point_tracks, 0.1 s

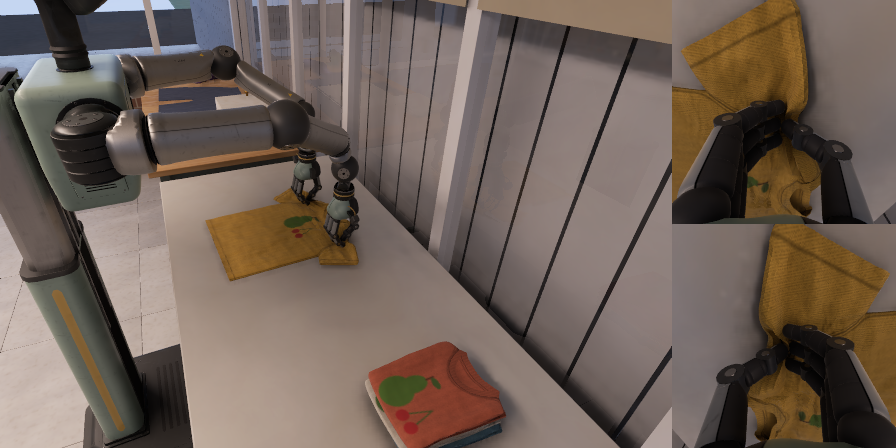R 18 44 1270, -3 85 53, -90 21 -38, 0, tips 0 -4 140, 23 8 144, 0 12 146, -23 7 144. L -101 -92 1474, -4 84 55, 89 -22 40, 0, tips 0 6 142, 23 -8 145, 0 -11 146, -23 -8 145. Base. Camera 754, 1 -83 -55
0: (342.5, 203.1, 1.206)
1: (343.9, 236.7, 1.274)
2: (338.0, 238.2, 1.266)
3: (0.000, -0.004, 0.140)
4: (0.023, 0.008, 0.144)
5: (0.000, 0.012, 0.146)
6: (-0.023, 0.007, 0.144)
10: (306.3, 166.1, 1.409)
11: (308.9, 196.5, 1.478)
12: (303.7, 197.6, 1.470)
13: (0.000, 0.006, 0.142)
14: (0.023, -0.008, 0.145)
15: (0.000, -0.011, 0.146)
16: (-0.023, -0.008, 0.145)
base: (0.000, 0.000, 0.000)

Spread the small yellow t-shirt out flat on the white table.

0: (342.4, 204.3, 1.208)
1: (344.4, 237.6, 1.277)
2: (337.5, 239.4, 1.268)
3: (0.000, -0.012, 0.144)
4: (0.023, 0.012, 0.146)
5: (0.000, 0.011, 0.146)
6: (-0.023, 0.011, 0.146)
10: (306.4, 167.0, 1.411)
11: (309.6, 197.2, 1.482)
12: (303.0, 198.6, 1.471)
13: (0.000, 0.013, 0.144)
14: (0.023, -0.012, 0.146)
15: (0.000, -0.012, 0.147)
16: (-0.023, -0.012, 0.146)
